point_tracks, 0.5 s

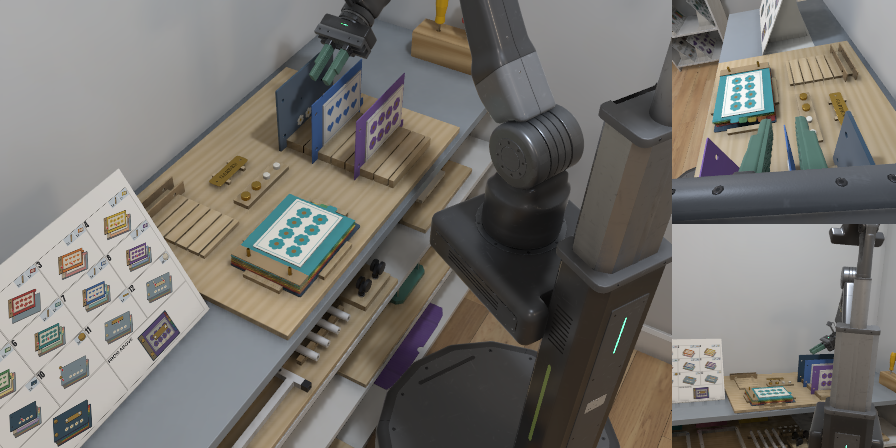R -28 -291 1669, -49 85 -18, -81 -37 45, 22. Base. Camera 1961, -1 -72 -69
0: (350.7, 25.1, 1.691)
1: (329.5, 77.8, 1.660)
2: (312.4, 71.6, 1.679)
base: (0.000, 0.000, 0.000)

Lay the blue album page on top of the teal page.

0: (356.7, 24.4, 1.723)
1: (337.8, 75.5, 1.686)
2: (320.0, 69.3, 1.702)
